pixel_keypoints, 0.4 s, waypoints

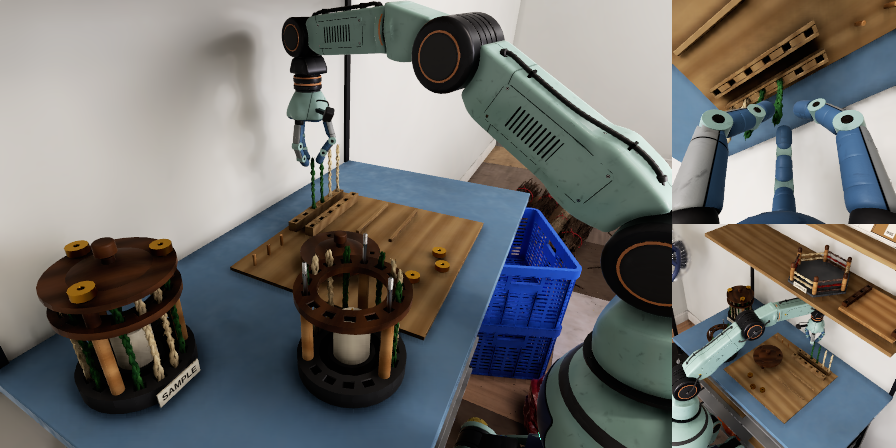R -59 -152 927, 1 88 47, -100 1 0, 23, tips 0 -19 147, 17 10 147, -17 10 147. Base. Camera 1258, 0 -88 -47

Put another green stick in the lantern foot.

R472321501481401501466401501t500505500i495497500m504498500 B500500500
